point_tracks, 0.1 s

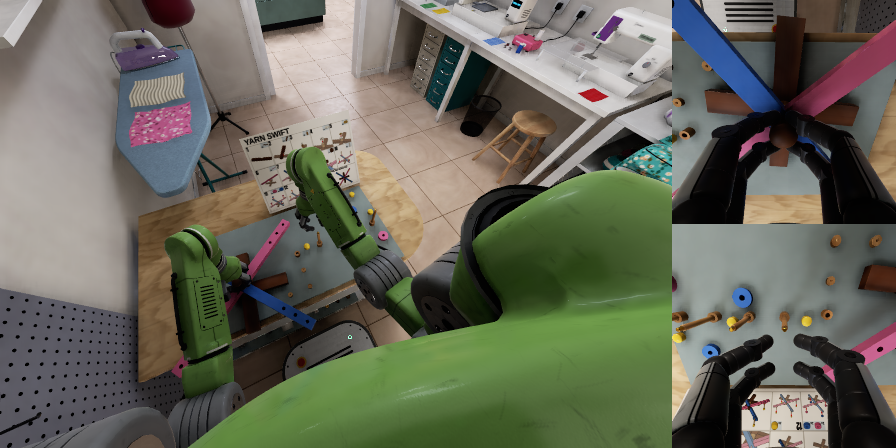R -69 -8 740, 0 51 86, -90 37 -22, 22, tips 18 -19 147, 18 19 146, -18 19 146, -18 -19 146. L -298 177 677, -1 51 86, -92 33 -21, 3, tips 19 8 146, 18 -11 146, -18 -9 146, -18 9 146. Base. Camera 780, 0 -51 -86
0: (310.9, 198.6, 0.637)
1: (320.0, 218.1, 0.745)
2: (308.3, 222.8, 0.735)
3: (0.018, -0.019, 0.147)
4: (0.018, 0.019, 0.146)
5: (-0.018, 0.019, 0.146)
6: (-0.018, -0.019, 0.146)
10: (219.2, 268.1, 0.574)
11: (232.5, 283.1, 0.674)
12: (240.4, 280.1, 0.679)
13: (0.019, 0.008, 0.146)
14: (0.018, -0.011, 0.146)
15: (-0.018, -0.009, 0.146)
16: (-0.018, 0.009, 0.146)
base: (0.000, 0.000, 0.000)

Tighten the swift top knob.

0: (310.8, 198.6, 0.636)
1: (320.0, 218.1, 0.744)
2: (308.2, 222.9, 0.735)
5: (-0.018, 0.019, 0.147)
10: (219.3, 268.4, 0.575)
11: (233.1, 282.8, 0.676)
12: (239.9, 280.9, 0.679)
13: (0.018, -0.003, 0.141)
14: (0.018, 0.007, 0.137)
15: (-0.018, 0.009, 0.137)
16: (-0.018, -0.007, 0.138)
